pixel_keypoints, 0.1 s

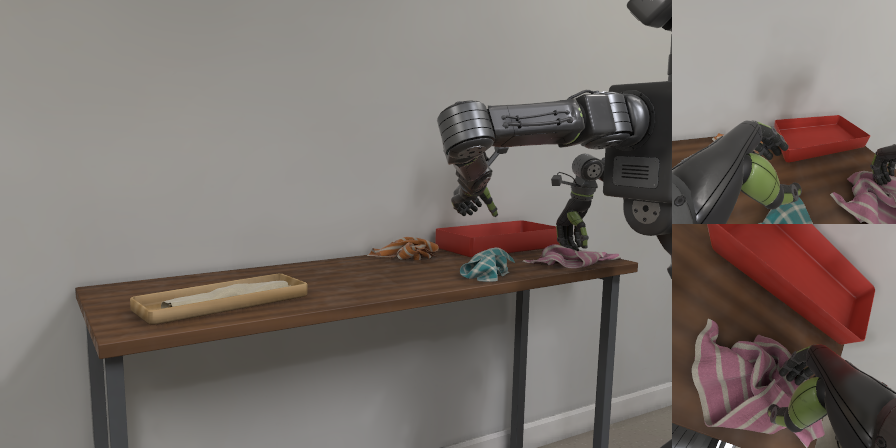R 669 63 1748, 17 95 -25, -34 29 89, 44, tips 15 17 124, 21 76 125, 4 76 125, -13 77 122, -28 79 109. L 387 -41 1630, 57 62 55, 47 31 -83, 51, tips 15 -14 124, 21 -80 125, 4 -80 125, -13 -80 122, -28 -82 109. Base. Camera 376, 0 -99 -16

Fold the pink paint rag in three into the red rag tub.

R727475499747530497730540501t500500500i500500500m500499500r500501500l501500500 L626430500657482498637468502t499501500i501500501m500500500r500500500l500501499 B500500500
